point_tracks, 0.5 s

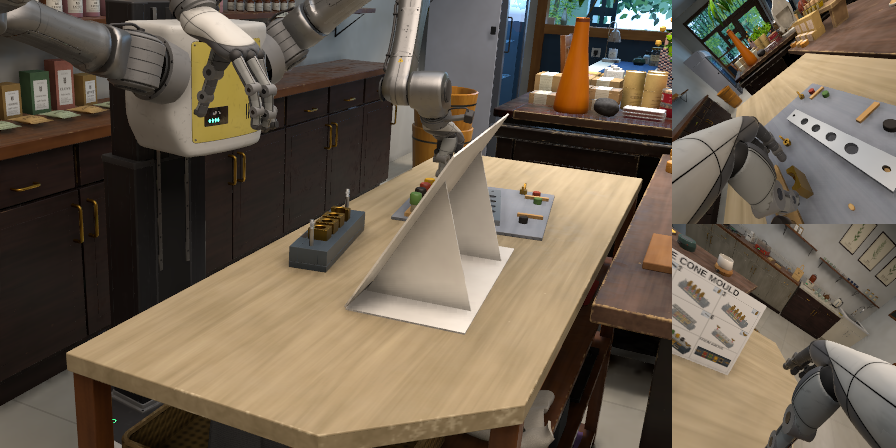R -143 -157 1088, -5 95 31, 81 22 -54, 104, tips 9 -10 133, 25 112 135, 6 113 135, -11 113 131. L 248 -102 1708, -4 95 31, -47 25 -85, 28, tips 14 -20 134, 17 -82 136, 7 -47 80, -11 -43 71. Base. Camera 1337, 4 -95 -31
0: (234.9, 25.5, 1.051)
1: (202.9, 106.8, 1.121)
2: (267.9, 118.8, 1.055)
3: (0.009, -0.010, 0.133)
4: (0.025, 0.112, 0.135)
5: (0.006, 0.113, 0.135)
6: (-0.011, 0.113, 0.131)
10: (451.4, 123.7, 1.670)
11: (442.7, 179.3, 1.687)
12: (450.2, 174.8, 1.728)
13: (0.014, -0.020, 0.134)
14: (0.017, -0.082, 0.136)
15: (0.007, -0.047, 0.080)
16: (-0.011, -0.043, 0.071)
base: (0.000, 0.000, 0.000)

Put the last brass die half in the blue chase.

0: (234.9, 25.5, 1.051)
1: (202.8, 106.8, 1.121)
2: (267.8, 118.8, 1.055)
5: (0.007, 0.113, 0.135)
10: (450.5, 134.3, 1.679)
11: (441.9, 189.5, 1.696)
12: (449.3, 184.8, 1.737)
13: (0.014, -0.019, 0.134)
14: (0.017, -0.082, 0.135)
15: (0.007, -0.047, 0.079)
16: (-0.011, -0.044, 0.071)
